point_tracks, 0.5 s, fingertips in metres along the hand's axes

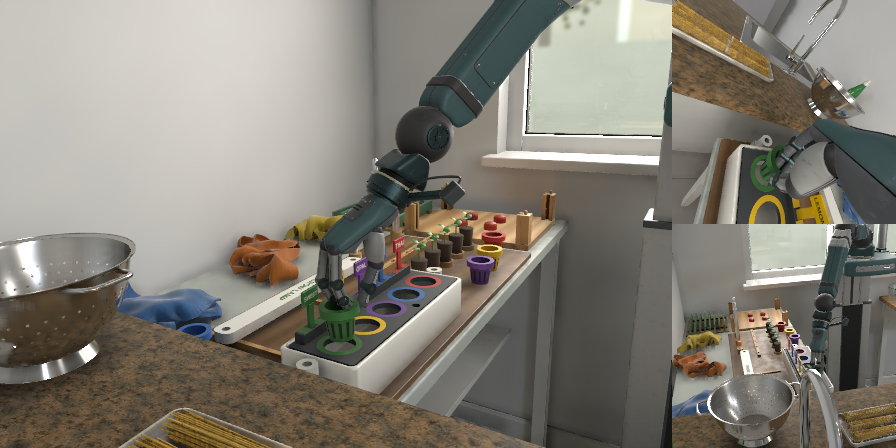R 25 100 727, 4 97 26, -94 13 -33, 6, tips 15 37 124, 21 59 125, 4 59 125. Base. Camera 427, -4 -97 -26
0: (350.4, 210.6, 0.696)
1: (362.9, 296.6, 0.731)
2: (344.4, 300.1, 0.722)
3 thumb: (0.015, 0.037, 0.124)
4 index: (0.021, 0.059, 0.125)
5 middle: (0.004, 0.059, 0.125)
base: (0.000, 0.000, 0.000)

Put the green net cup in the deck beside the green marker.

0: (353.9, 217.6, 0.700)
1: (360.2, 304.4, 0.732)
2: (346.3, 306.3, 0.725)
3 thumb: (0.016, 0.044, 0.121)
4 index: (0.021, 0.055, 0.124)
5 middle: (0.004, 0.055, 0.124)
